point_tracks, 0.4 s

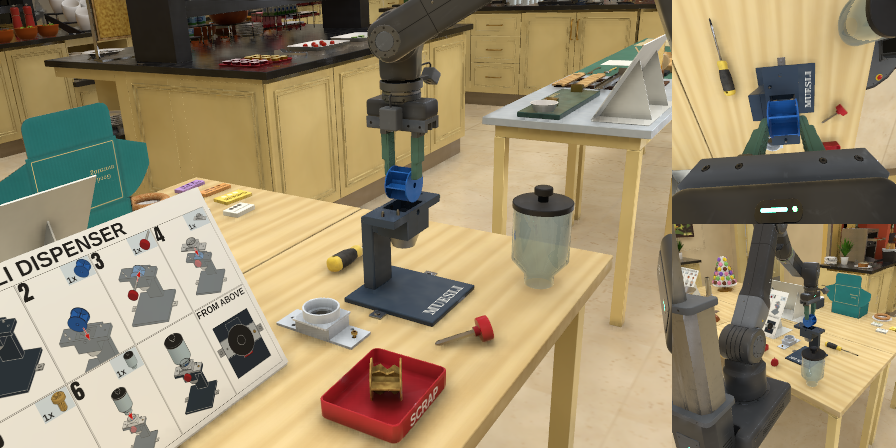R 114 -92 1131, 6 93 37, 81 17 -56, 41. Base. Camera 1325, -6 -93 -36
0: (400.5, 98.1, 1.087)
1: (386.8, 166.6, 1.148)
2: (418.1, 171.1, 1.114)
base: (0.000, 0.000, 0.000)

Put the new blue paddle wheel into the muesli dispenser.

0: (400.1, 99.3, 1.087)
1: (388.6, 168.2, 1.145)
2: (414.9, 172.1, 1.115)
